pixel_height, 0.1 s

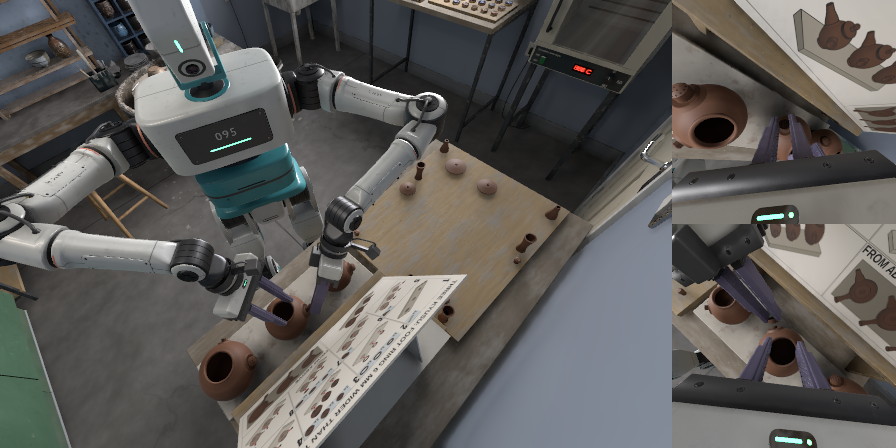R -185 695 214, 43 90 -9, -19 0 -98, 45. L -112 726 236, -33 83 -44, 2 -46 -89, 19. Base. Camera 836, -7 84 54, 100 9 0

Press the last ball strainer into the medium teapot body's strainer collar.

R283310131500500501500 L315304109500500500481 B500500500
